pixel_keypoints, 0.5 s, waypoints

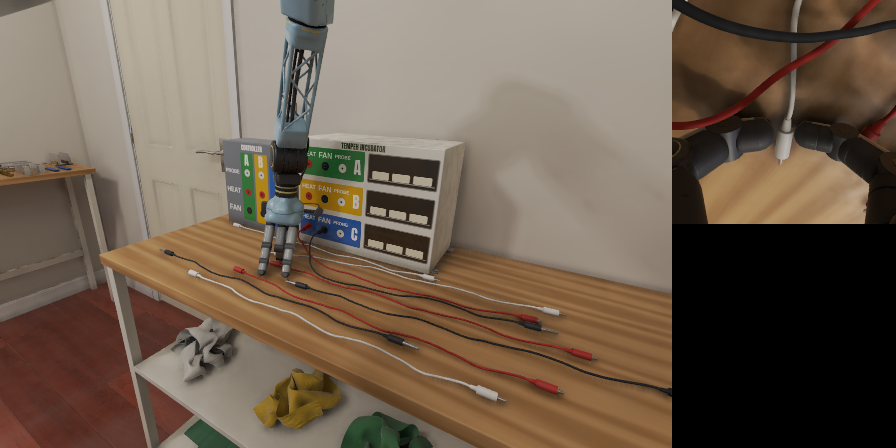R -149 88 940, -9 94 33, -6 33 -94, 15, tips 0 -20 157, 30 125 157, 0 18 159, -30 119 162. Camera 1222, 3 -94 -33

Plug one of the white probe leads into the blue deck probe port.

R449486500448543495446548505t500505500i500499501m500495500r500506494
